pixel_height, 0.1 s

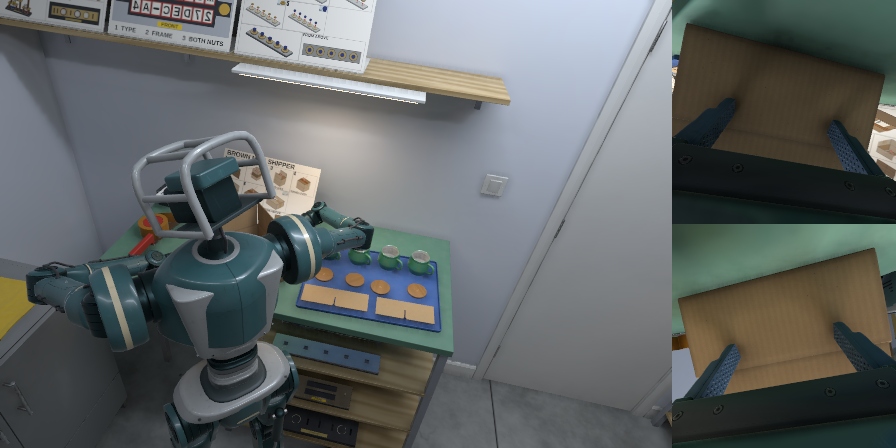R -123 1020 1241, -75 42 -51, 56 0 -83, 110. L -323 1022 1106, 75 41 51, -56 0 83, 109. Base. Camera 1104, 6 59 81, 100 -10 0

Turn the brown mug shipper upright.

R273246070499500501500 L217265070501500499500 B500500500
